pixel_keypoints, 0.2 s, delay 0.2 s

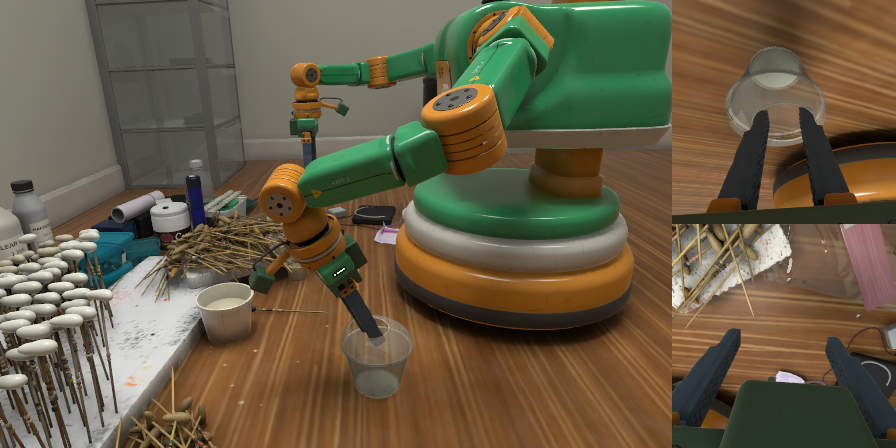R -59 -116 1085, 4 94 34, 6 -34 94, 80. L 46 143 615, 45 78 44, -37 -29 88, 28. Camera 428, -4 -94 -33

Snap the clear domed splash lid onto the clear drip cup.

R471350499472434500477419500 L494549498525634502542662494
